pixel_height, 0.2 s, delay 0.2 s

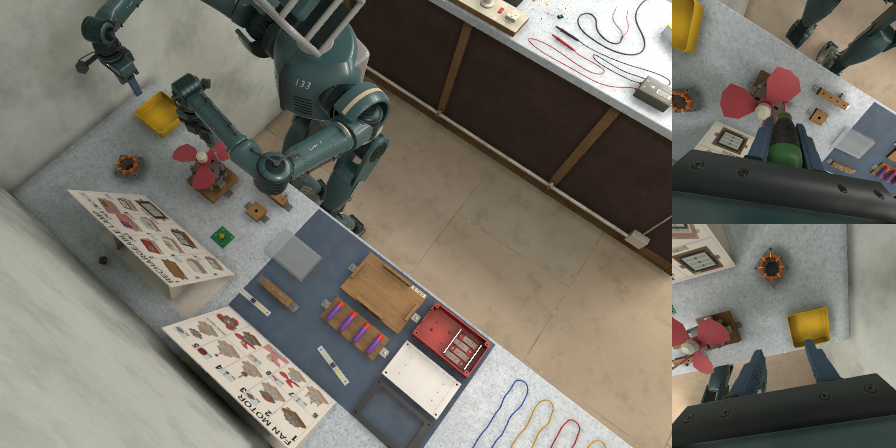R -605 1127 931, 0 100 -1, -76 0 65, 56. L -367 1161 774, 0 100 0, 91 0 -42, 29. Base. Camera 1422, 0 92 40, 100 0 0

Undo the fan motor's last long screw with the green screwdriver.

R129085295 L209137254501609500472 B500500500
